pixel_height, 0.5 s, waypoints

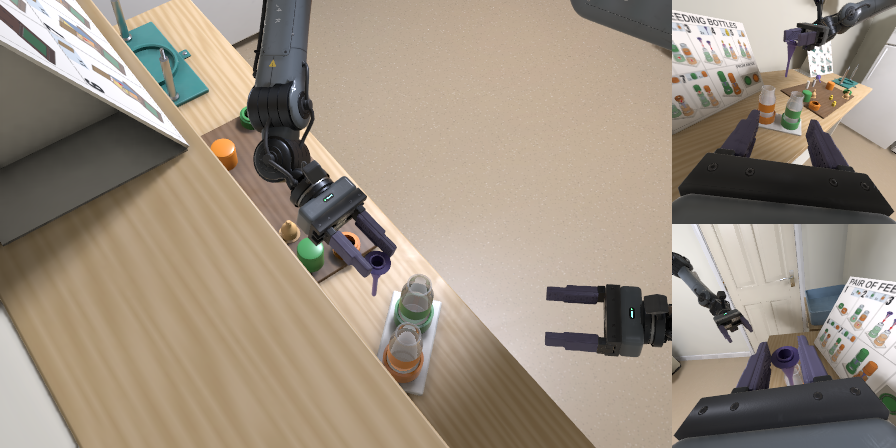R 67 932 547, 67 17 -72, -73 -1 -68, 39. L 340 1016 495, -96 21 18, 18 0 98, 66. Base. Camera 1197, 1 84 54, 100 -1 0

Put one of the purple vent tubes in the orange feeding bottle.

R410296244500500500498 B500500500
